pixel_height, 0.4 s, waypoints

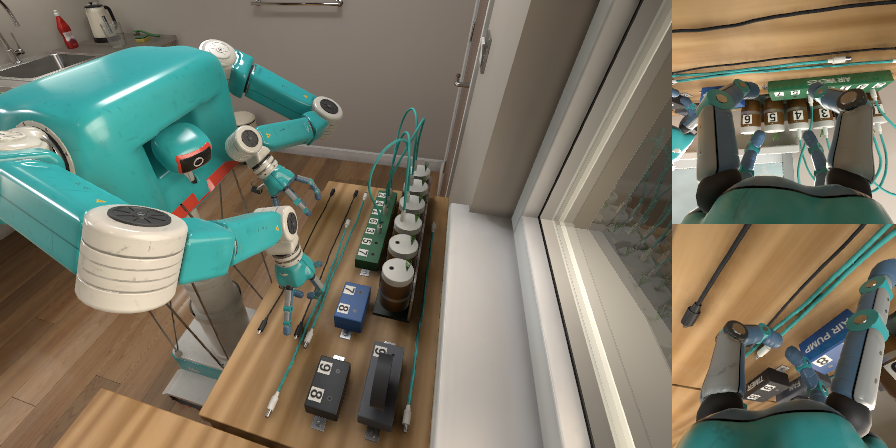R -89 615 458, 19 98 -5, 93 -19 -30, 9, tips 0 -12 111, 94 0 110, 0 11 111, -97 0 108. L -101 530 677, 61 78 -17, -26 40 88, 72, tips 0 42 123, 42 0 123, 0 -43 123, -43 0 123. Base. Camera 672, -2 66 75, 100 4 0

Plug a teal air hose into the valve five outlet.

R303300055499500497501t500500500i503500497m500500500r501500501 L303206141500500500500t500500500i500500500m500500500r500500500 B500500500
